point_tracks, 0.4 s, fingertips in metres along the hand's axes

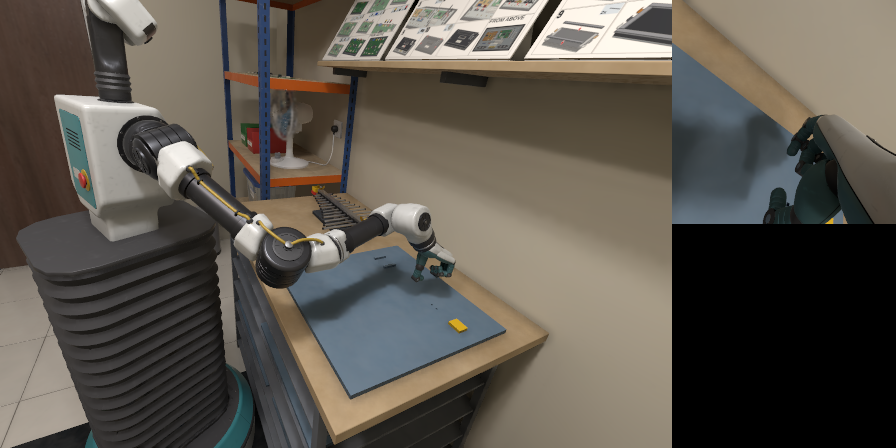R 255 154 856, -6 93 37, 90 -11 42, 25, tips 17 19 106, 17 74 108, 6 43 74, -10 40 66, -22 39 60. Base. Camera 542, 9 -90 -42
0: (435.5, 239.4, 0.811)
1: (421.4, 280.6, 0.847)
2: (434.0, 277.5, 0.865)
3 thumb: (0.017, 0.019, 0.106)
4 index: (0.017, 0.074, 0.108)
5 middle: (0.006, 0.043, 0.074)
6 ring: (-0.010, 0.040, 0.066)
7 little: (-0.022, 0.039, 0.060)
base: (0.000, 0.000, 0.000)

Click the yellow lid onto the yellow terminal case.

0: (461.4, 265.6, 0.737)
1: (445.9, 310.2, 0.770)
2: (458.8, 305.8, 0.790)
4 index: (0.016, 0.075, 0.108)
7 little: (-0.021, 0.039, 0.060)
